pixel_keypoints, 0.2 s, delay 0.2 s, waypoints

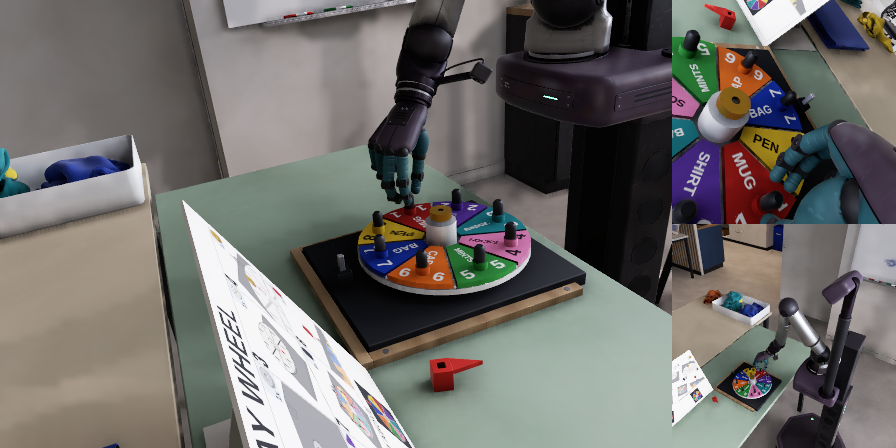R 116 -52 875, 12 89 45, -58 43 -70, 26, tips 15 26 125, 24 68 125, 6 67 125, -10 41 65, -22 40 59. Base. Camera 448, -12 -89 -45

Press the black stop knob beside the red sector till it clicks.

R555334474570437478553456473t500501500i500500500m500501500r500499501l500500500 B500500500
